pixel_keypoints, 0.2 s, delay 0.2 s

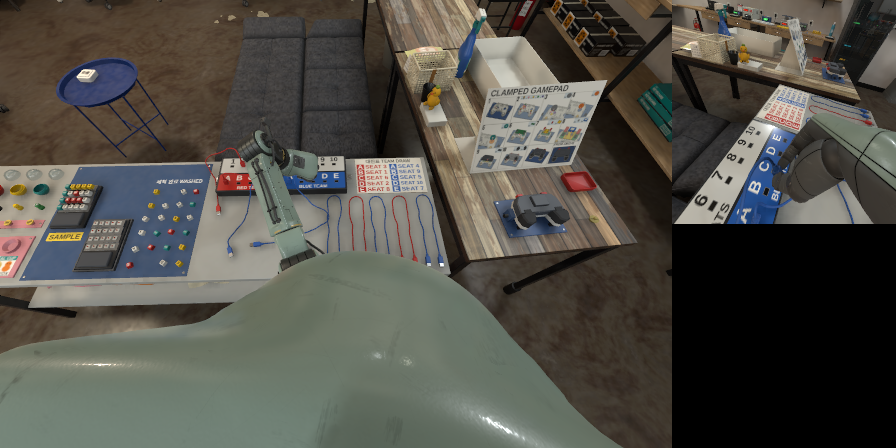R -114 -185 928, -15 9 99, 99 6 14, 0, tips 19 43 149, 22 71 150, 8 54 75, -13 51 68. Base. Camera 861, 0 -47 -88

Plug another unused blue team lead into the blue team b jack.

R468409515462422513471424514t503514496i502487496m500500500r500501499
